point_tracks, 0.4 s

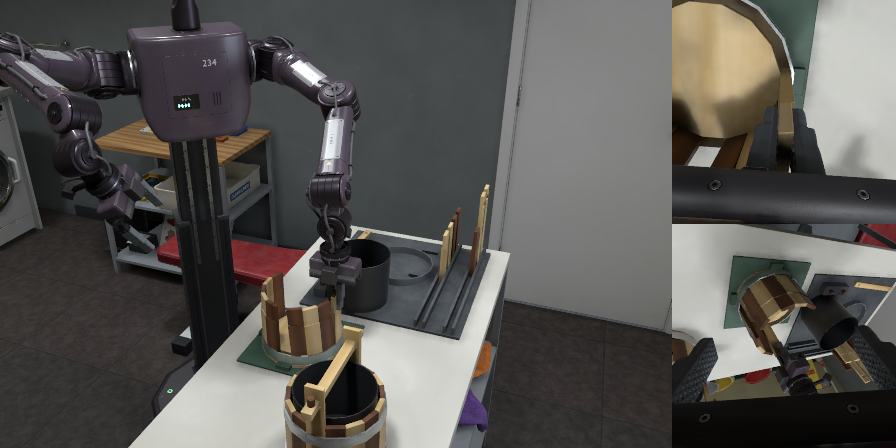R -375 -2 1262, 44 56 70, -3 -77 64, 110. L 0 185 1445, 1 89 45, 93 16 -34, 9. Base. Camera 1778, -1 -89 -45
0: (110.2, 186.2, 1.178)
1: (145.6, 247.2, 1.221)
2: (156.0, 198.2, 1.304)
10: (334.3, 257.6, 1.391)
11: (340.6, 303.4, 1.440)
12: (329.3, 300.9, 1.450)
base: (0.000, 0.000, 0.000)

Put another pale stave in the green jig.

0: (110.2, 186.1, 1.178)
1: (145.6, 247.1, 1.221)
2: (155.9, 198.1, 1.304)
10: (334.8, 260.8, 1.395)
11: (339.3, 306.0, 1.446)
12: (331.4, 304.2, 1.453)
